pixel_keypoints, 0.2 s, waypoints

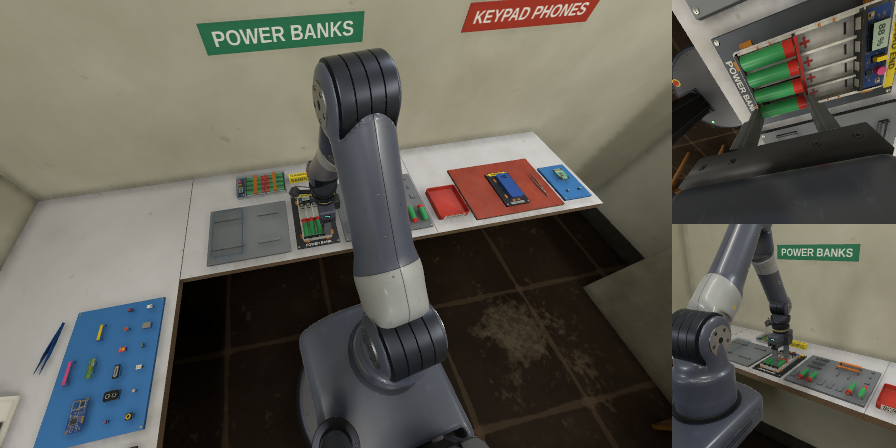R -33 -8 850, 1 55 83, -20 -82 54, 64. Base. Camera 1526, 0 -56 -83

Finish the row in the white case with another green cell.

R487463508491511511487484504 B500500500
